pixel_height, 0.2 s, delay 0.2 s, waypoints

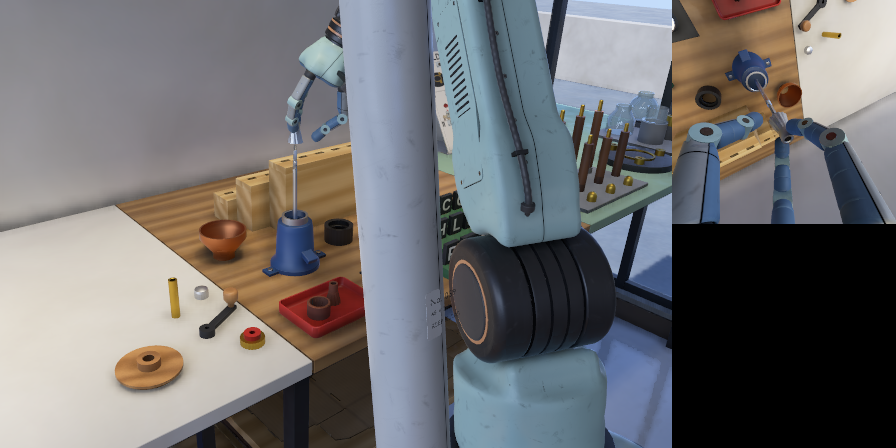R -55 281 1013, -44 90 3, -89 -45 8, 26, tips 0 -36 147, 13 4 147, -13 5 148. Base. Camera 552, 1 42 91, 100 -3 0

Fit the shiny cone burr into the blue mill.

R297123269500500498486t500500500i489497495m511499495 B500500500
